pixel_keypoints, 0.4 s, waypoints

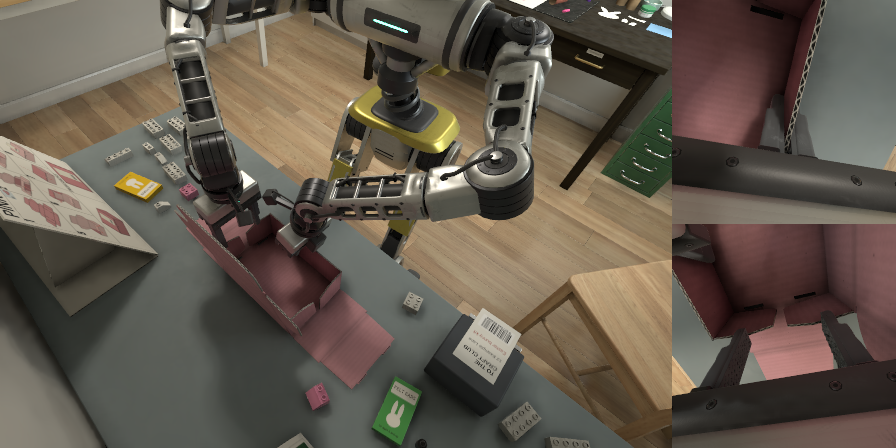R -198 12 757, -1 59 81, -69 58 -43, 72. L -86 54 814, -24 45 86, 67 -56 49, 3. Base. Camera 699, 5 -62 -79

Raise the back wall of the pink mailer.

R401447527428485522396522528 L470504511463536508458543512 B500500500
